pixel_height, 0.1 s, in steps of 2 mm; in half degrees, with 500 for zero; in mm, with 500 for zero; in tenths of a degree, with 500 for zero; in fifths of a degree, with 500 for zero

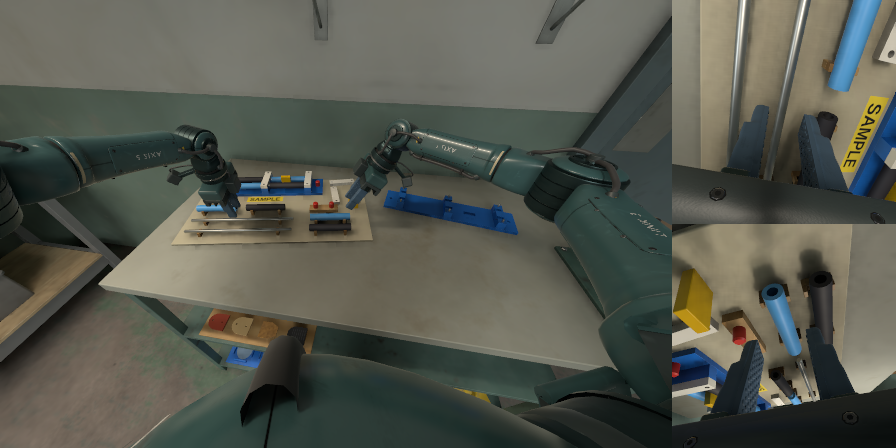R 41 380 498, -52 85 -1, 0 -1 -100, 37. L -285 400 483, 0 98 18, 1 -18 98, 26. Base. Head -12 44. Camera 1273, 0 69 72, 100 0 0

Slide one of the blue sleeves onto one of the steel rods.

R349198446500500500500 L233207437501499500500 B500500500
